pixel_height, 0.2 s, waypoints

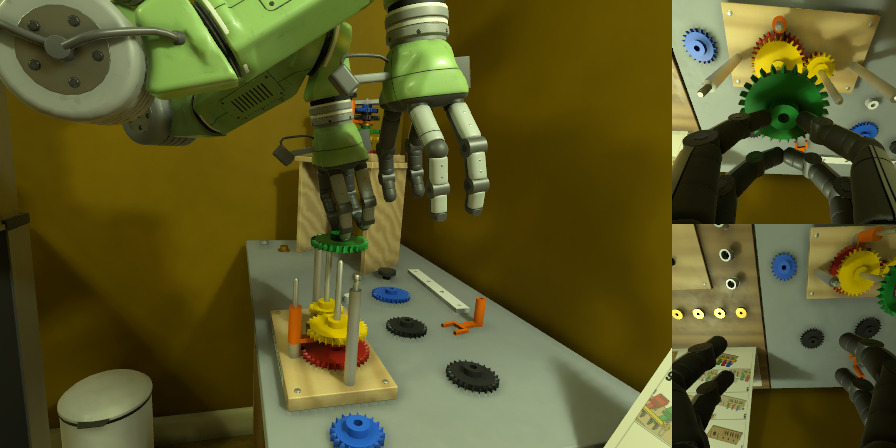R 99 46 412, 17 99 4, -25 0 97, 100, tips 18 -58 146, 18 58 146, -18 58 146, -18 -58 146. L 29 115 570, 23 97 8, -29 -1 96, 21, tips 18 18 147, 18 -19 146, -18 -6 142, -18 6 142. Base. Camera 335, 1 20 98, 100 -5 0

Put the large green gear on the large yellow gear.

R425194289500500500501t500500500i500500501m500500501r500500501 L352233210500503499485t500486495i500520492m500506497r500494497 B500500500
